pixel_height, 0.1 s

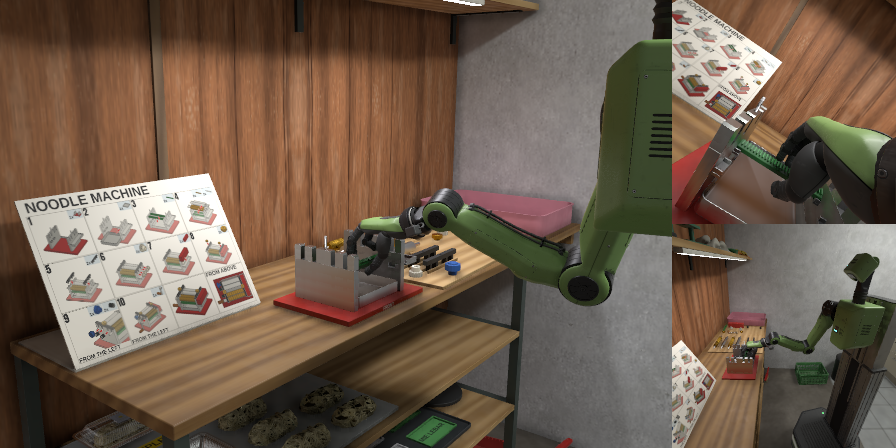R 54 382 1331, -36 91 23, -71 -42 56, 27, tips 14 25 125, 24 68 126, 6 66 125, -10 40 66. Base. Camera 469, 0 22 98, 100 0 0

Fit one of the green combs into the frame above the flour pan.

R360262087502499502501t500500500i500500500m500501501r500500500 B500500500
